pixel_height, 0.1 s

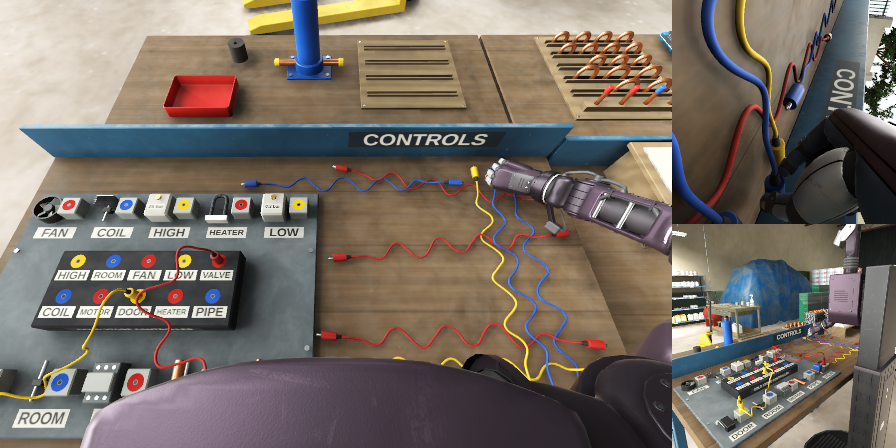R 373 581 437, 13 62 78, -99 0 16, 4, tips 12 28 105, 13 51 106, 6 37 57, -8 34 52, -17 33 47. Base. Head 0 62. Camera 606, 0 88 47, 100 0 0

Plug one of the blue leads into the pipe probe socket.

R501165057500500500496t501513496i502487496m500500498r500500499l500500498 B500500500 E501500
